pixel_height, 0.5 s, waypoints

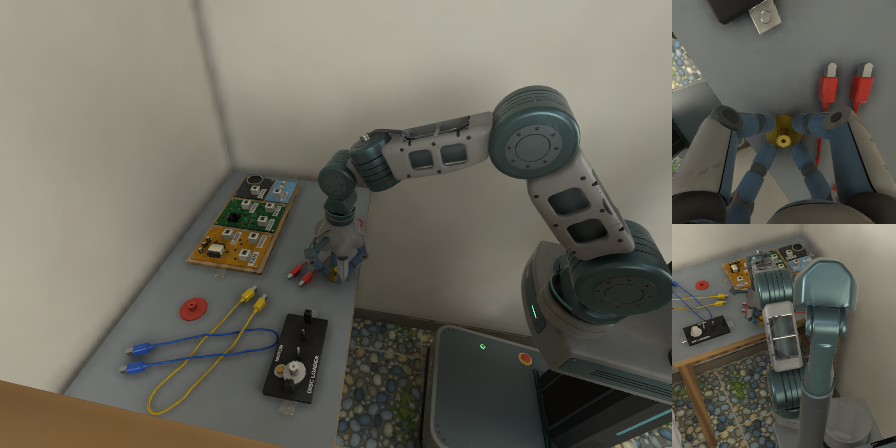R 21 570 476, 0 100 0, -17 0 99, 34, tips 0 -26 157, 26 0 158, 0 26 157, -26 0 157. Base. Camera 596, 2 67 74, 100 -3 0

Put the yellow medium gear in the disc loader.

R336267025500500500491t500504500i495500500m500495500r505500500
